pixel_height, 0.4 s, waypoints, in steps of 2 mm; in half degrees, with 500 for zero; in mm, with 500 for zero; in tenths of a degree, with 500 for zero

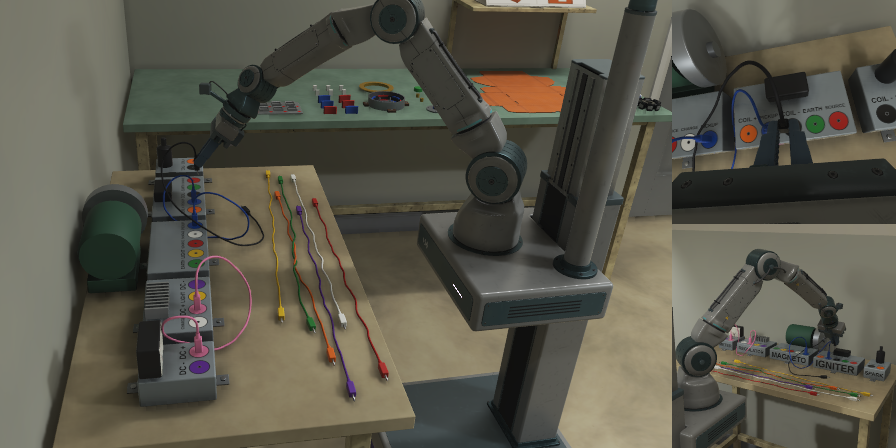R -283 638 1464, -59 80 -13, -14 6 99, 11. Base. Camera 1580, 2 48 88, 100 -5 0

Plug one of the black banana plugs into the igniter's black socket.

R197175449505494508489 B500500500
